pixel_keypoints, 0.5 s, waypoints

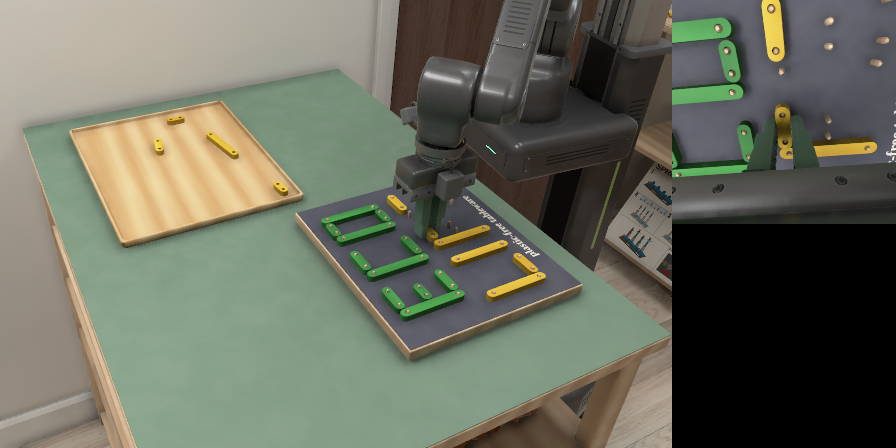R 137 4 1046, -4 80 59, 88 -25 40, 13. Base. Camera 654, 3 -81 -59

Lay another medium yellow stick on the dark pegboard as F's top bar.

R599404503577512500601500505 B500500500
